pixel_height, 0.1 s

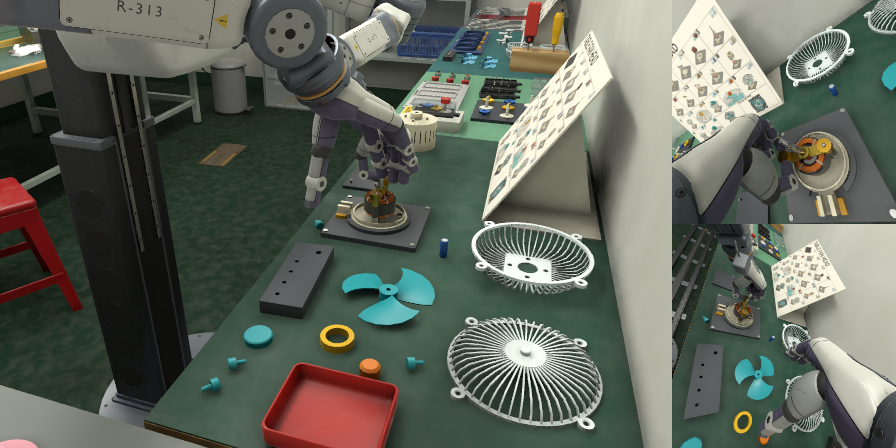R 19 266 586, 0 100 -1, 74 0 67, 96, tips 15 -12 123, 21 106 124, 4 106 125, -13 107 122, -28 104 102. L 86 396 873, -2 100 2, -100 -2 6, 7, tips 19 -31 106, 18 -61 107, 6 -44 74, -10 -41 66, -22 -40 59. Base. Camera 459, 0 48 88, 100 0 0

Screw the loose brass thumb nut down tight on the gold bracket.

R351183193 L384182064500500500493t500495499i501506499m500500500r500500500l500500500 B500500500
